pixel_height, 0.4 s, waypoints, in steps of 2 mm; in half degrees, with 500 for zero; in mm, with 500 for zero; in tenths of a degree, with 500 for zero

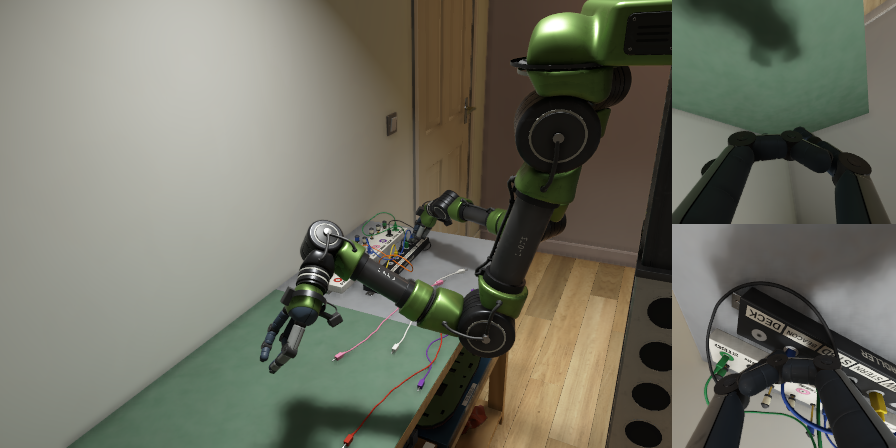R 227 778 1693, -41 86 31, -6 32 -95, 0, tips 0 -6 147, 12 -21 98, -12 13 144. L -153 585 777, -53 77 -34, 32 -19 -93, 0, tips 0 18 145, 12 21 97, -12 -20 147. Base. Camera 1624, -3 39 92, 100 7 0

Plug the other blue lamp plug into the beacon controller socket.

R413236424500500500500t500490497i500499499m500509498 L273359520500500500501t500501500i500500501m500500500 B500500500
